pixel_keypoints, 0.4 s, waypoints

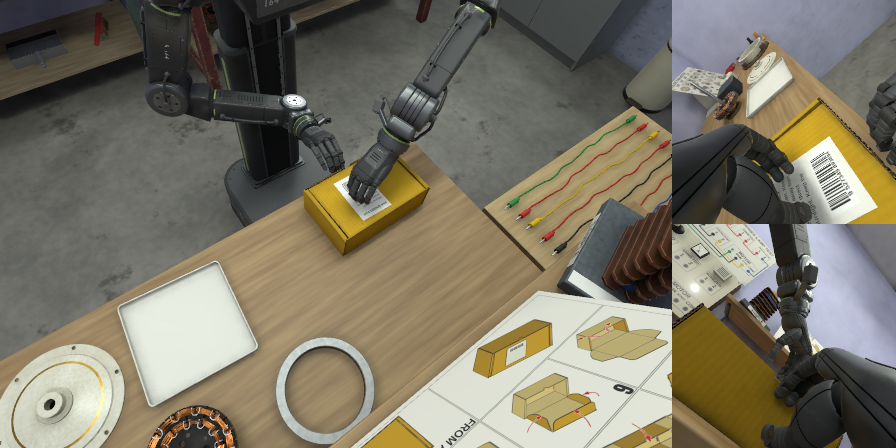R 2 -135 907, 41 91 11, 31 -3 -95, 26, tips 13 20 104, 17 59 106, 3 59 105, -10 59 102, -23 61 92. L 58 -78 819, -3 51 86, 74 -57 36, 31, tips 15 -17 105, 18 -59 106, 3 -60 105, -10 -60 102, -23 -62 92. Base. Camera 778, 6 -48 -88

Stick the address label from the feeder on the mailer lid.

R479344500497418504503412496t500500500i500500500m500500500r500500500l500500500 L541422493541466492526482495t498498500i500499500m500500500r500500500l500499500 B500500500
